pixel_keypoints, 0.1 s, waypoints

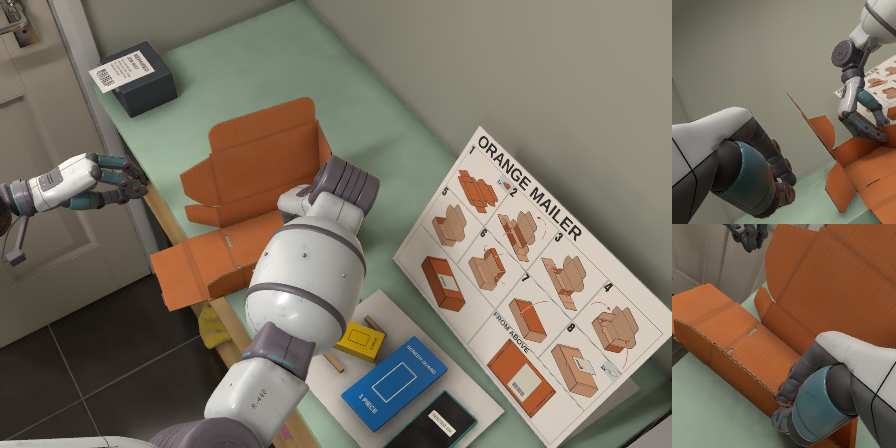R -50 42 1305, 8 68 73, -52 -59 61, 0, tips 22 47 152, 29 66 155, 6 63 152. L -358 -62 1322, 71 9 69, -56 67 49, 0, tips 21 -50 153, 30 -65 154, 6 -63 154. Base. Camera 1932, 0 -58 -81

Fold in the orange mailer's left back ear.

R464470507476548505468534508t503528488i499481492m500494497 L236433500297453501304439500t500498499i500502499m500501499 B500500500
